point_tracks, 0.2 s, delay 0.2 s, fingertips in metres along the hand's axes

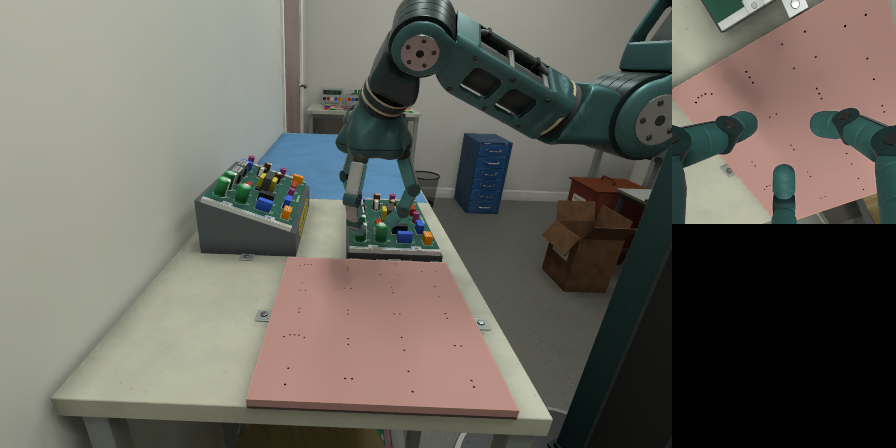R 47 -10 542, -3 92 40, 51 36 -78, 46, tips 0 -31 152, 27 15 152, -27 16 153. Base. Camera 1100, 3 -92 -40
0: (373.7, 131.1, 0.494)
1: (355.3, 208.5, 0.567)
2: (382.1, 224.2, 0.516)
3 thumb: (0.000, -0.031, 0.152)
4 index: (0.027, 0.015, 0.152)
5 middle: (-0.027, 0.016, 0.153)
base: (0.000, 0.000, 0.000)

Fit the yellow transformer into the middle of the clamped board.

0: (362.7, 140.8, 0.434)
1: (340.6, 226.7, 0.505)
2: (376.0, 244.5, 0.459)
4 index: (0.026, 0.015, 0.152)
